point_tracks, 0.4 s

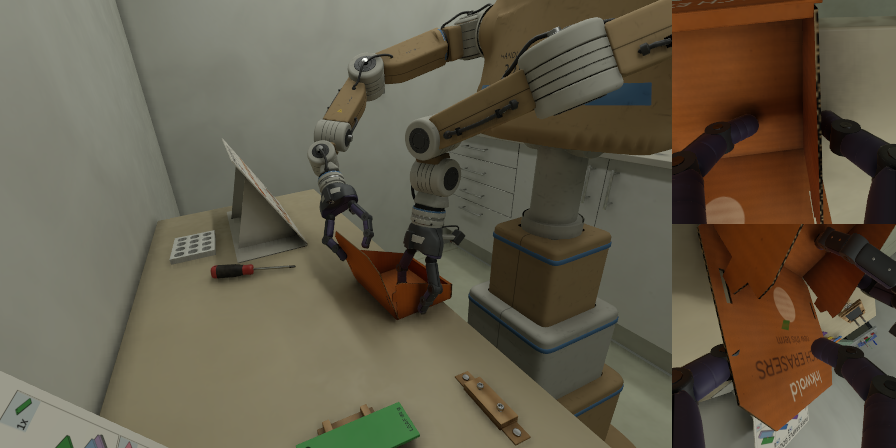R 35 48 695, 27 85 -46, 77 -48 -42, 39, tips 0 -28 146, 0 28 147. L 148 143 660, -11 97 23, 38 25 -89, 40, tips 0 30 146, 0 -26 146. Base. Camera 1287, -10 -91 -40
0: (336.0, 198.5, 0.751)
1: (340.9, 253.1, 0.708)
2: (363.9, 240.1, 0.683)
3: (0.000, -0.028, 0.146)
4: (0.000, 0.028, 0.147)
10: (422.9, 237.4, 0.633)
11: (421.6, 304.5, 0.633)
12: (403.5, 290.6, 0.687)
13: (0.000, 0.030, 0.146)
14: (0.000, -0.026, 0.146)
base: (0.000, 0.000, 0.000)

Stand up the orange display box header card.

0: (344.7, 192.2, 0.759)
1: (353.1, 244.9, 0.713)
2: (378.1, 232.0, 0.701)
3: (0.000, -0.028, 0.147)
4: (0.000, 0.027, 0.147)
10: (423.3, 240.9, 0.635)
11: (425.9, 310.3, 0.626)
12: (402.1, 292.3, 0.696)
13: (0.000, 0.031, 0.146)
14: (0.000, -0.044, 0.150)
